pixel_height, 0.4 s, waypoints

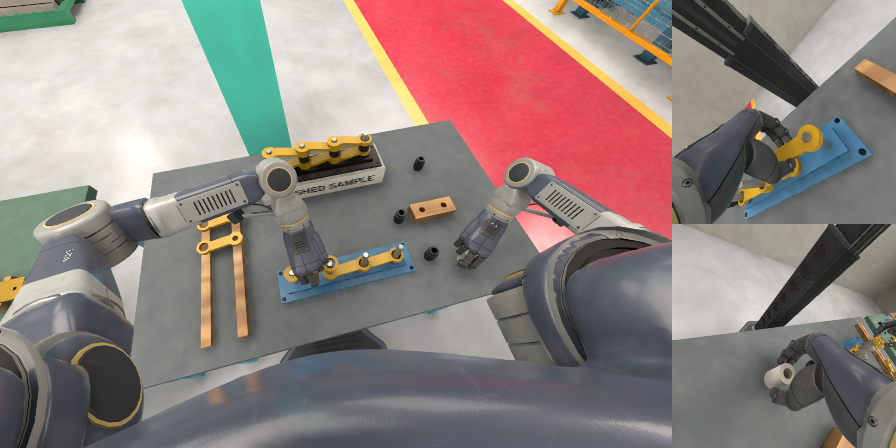R 356 625 234, 0 100 0, -59 0 -81, 37, tips 15 20 125, 24 72 126, 7 73 125, -10 40 66, -21 39 59. L -61 562 178, 16 99 4, -25 1 97, 22, tips 14 -28 124, 24 -65 125, 6 -65 125, -10 -43 56, -22 -42 51. Base. Head -9 62. Camera 660, 0 88 47, 100 0 0

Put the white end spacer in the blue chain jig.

R468254034500500500475t500508500i500489500m500492500r500500500l500500499 L311273052500500500485t504470488i497515495m499515493r500500500l501501501 B500500500
